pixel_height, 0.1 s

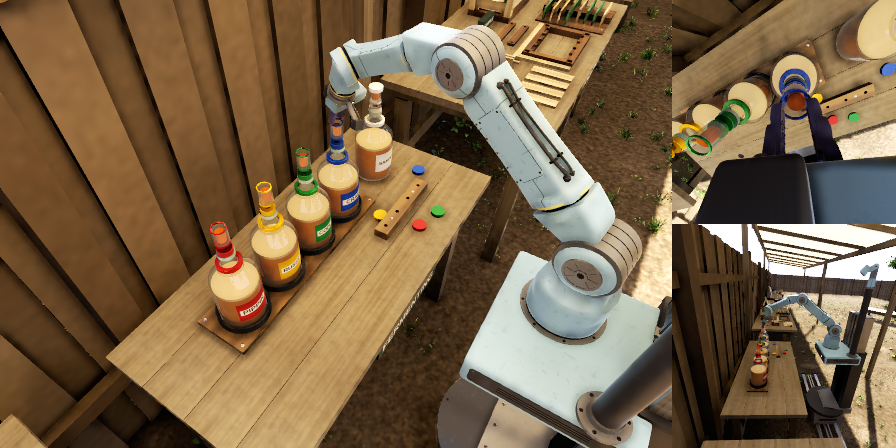R -26 697 1010, -23 94 25, 75 0 66, 23. Base. Camera 1050, -2 74 67, 100 3 0

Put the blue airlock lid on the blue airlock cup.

R332117355500500500509 B500500500
